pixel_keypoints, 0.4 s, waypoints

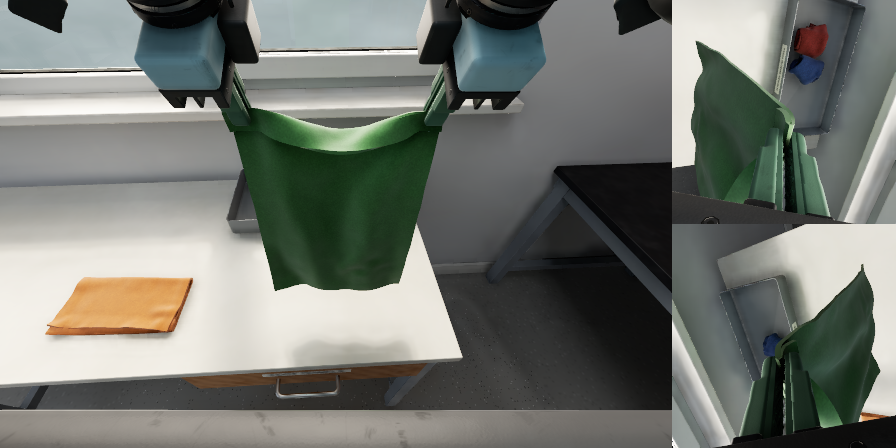R 113 -128 301, 0 24 97, 0 97 -24, 4. L -110 -129 303, 0 25 97, 0 -97 25, 4. Base. Head 0 48. Camera 1379, 0 -67 -74

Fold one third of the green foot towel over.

R661161498598318497598341501 L342158494403317495401340498 B500500500 E500500
